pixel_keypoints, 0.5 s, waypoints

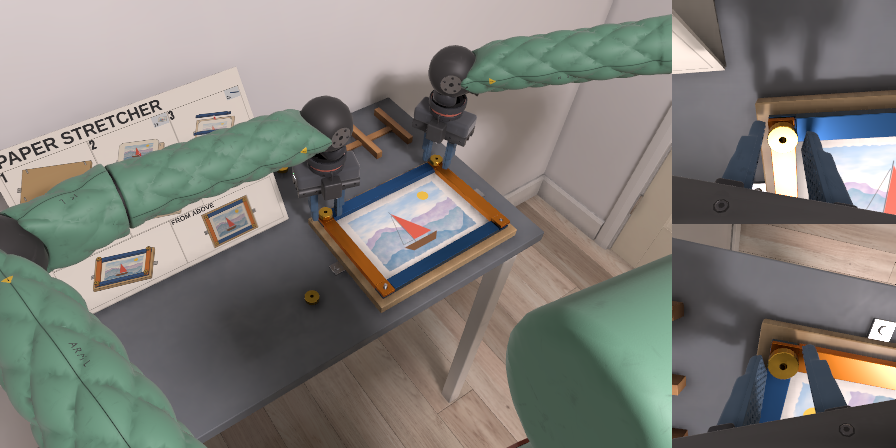R 207 -135 1159, 0 65 76, 84 41 -34, 34. L -18 -25 1060, -1 65 76, 96 -21 19, 35. Base. Camera 1640, 1 -65 -76

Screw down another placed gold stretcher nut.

R608330500588406484609393515 L489409501492463512486495489 B500500500
